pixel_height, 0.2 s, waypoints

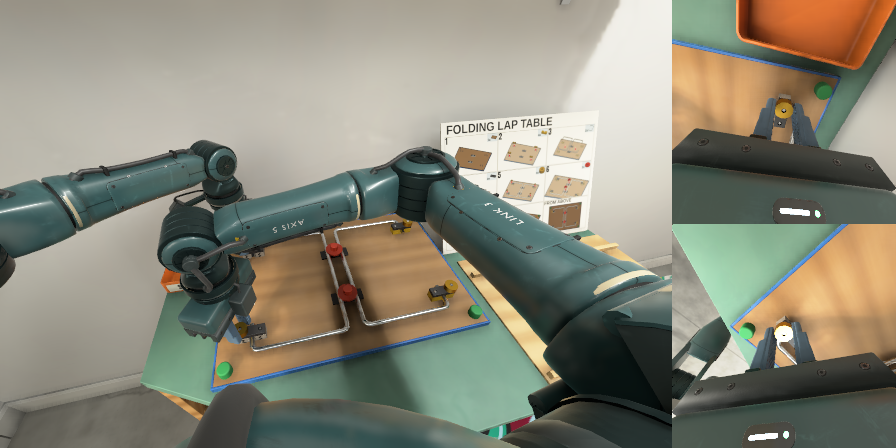R -164 419 212, 1 100 0, 22 0 98, 23. L -210 420 407, 1 100 0, -20 0 98, 24. Base. Head -19 41. Camera 470, 0 66 75, 100 0 0

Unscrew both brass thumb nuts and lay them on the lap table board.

R238326051499446501477 L242243051499445500477 B500500500
